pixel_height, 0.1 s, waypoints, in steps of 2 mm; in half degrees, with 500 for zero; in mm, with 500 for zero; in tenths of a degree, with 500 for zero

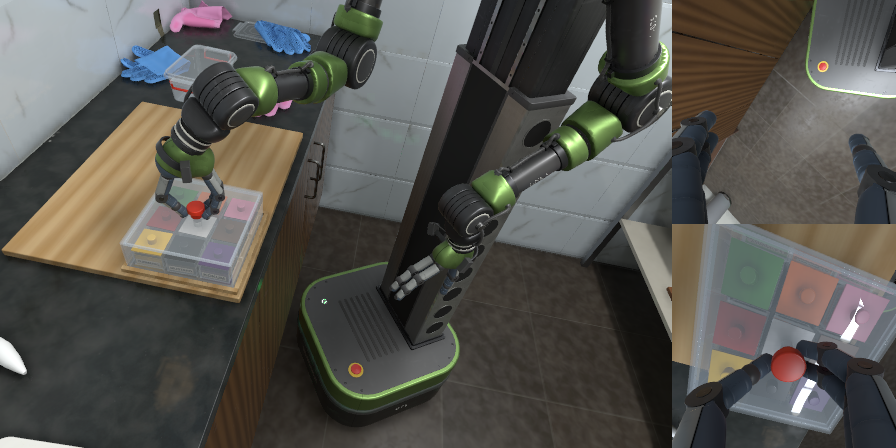R -190 574 574, 0 100 0, 97 0 26, 21, tips 0 -18 144, 12 20 146, -12 20 146. L 280 750 565, -35 93 -15, 85 38 36, 126, tips 0 75 145, 12 -74 147, -12 -74 147. Base. Camera 1537, 9 71 70, 99 -12 0

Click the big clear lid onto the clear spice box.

R195216471501500500486t500514494i500487497m500489497 L421289394500500500500 B500500500
